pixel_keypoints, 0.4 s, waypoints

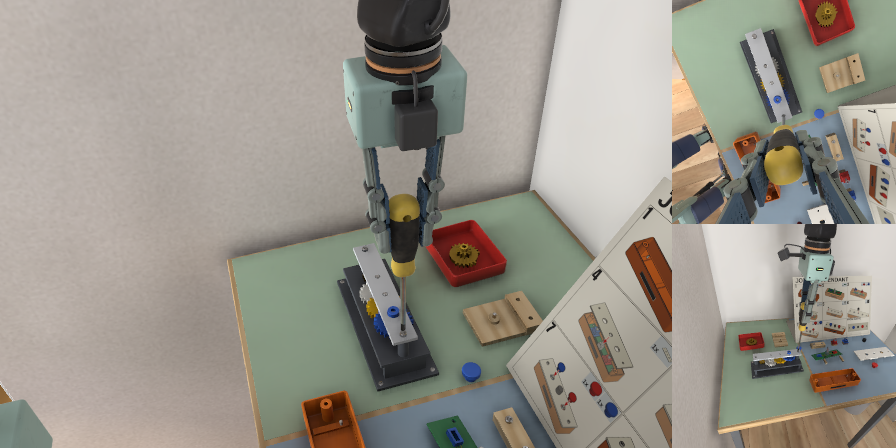R 70 3 618, 7 76 65, 98 -17 8, 31. Base. Camera 652, -7 -76 -64

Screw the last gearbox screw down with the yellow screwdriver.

R566353498555522478575483517 B500500500
